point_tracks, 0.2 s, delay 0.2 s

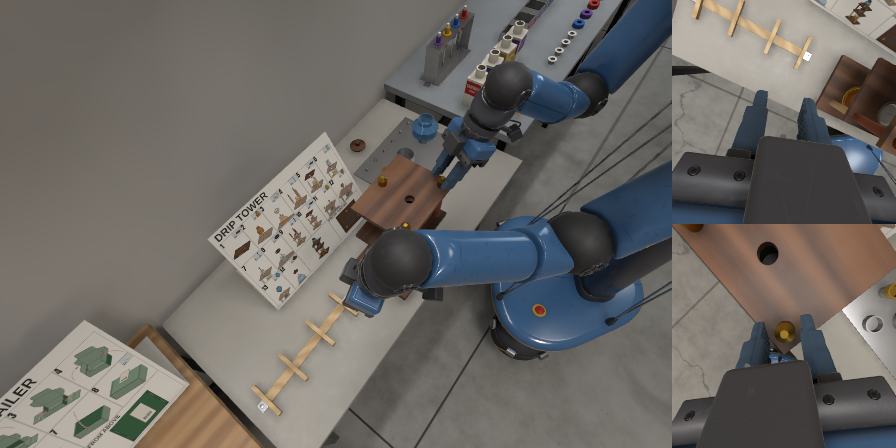R 233 -102 786, -26 60 76, -35 -79 50, 33. L 36 123 649, -19 36 91, 40 -82 41, 33. Base. Camera 988, -12 -49 -86
0: (473.6, 132.1, 0.695)
1: (449.2, 184.9, 0.773)
2: (436.9, 167.1, 0.799)
10: (374.8, 277.0, 0.539)
11: (360.4, 278.9, 0.660)
12: (349.3, 305.5, 0.638)
base: (0.000, 0.000, 0.000)

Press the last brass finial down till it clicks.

0: (473.2, 134.7, 0.701)
1: (448.9, 186.9, 0.778)
2: (436.7, 169.2, 0.805)
10: (374.8, 277.1, 0.540)
11: (360.4, 279.0, 0.660)
12: (349.3, 305.5, 0.638)
